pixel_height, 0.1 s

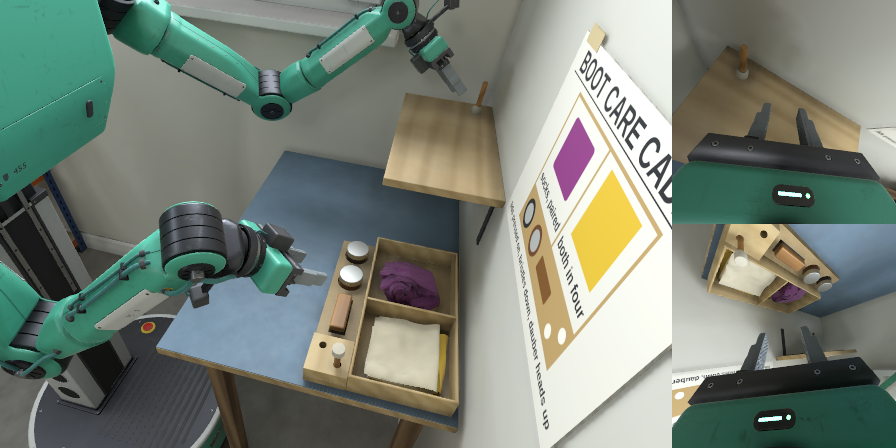R -12 466 419, 63 65 43, -59 4 81, 48. L 294 339 862, 71 68 -17, 2 -26 -97, 38. Base. Camera 731, 5 66 75, 100 -7 0

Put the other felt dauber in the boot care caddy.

R300250291505492490500 L460084391507497496500 B500500500
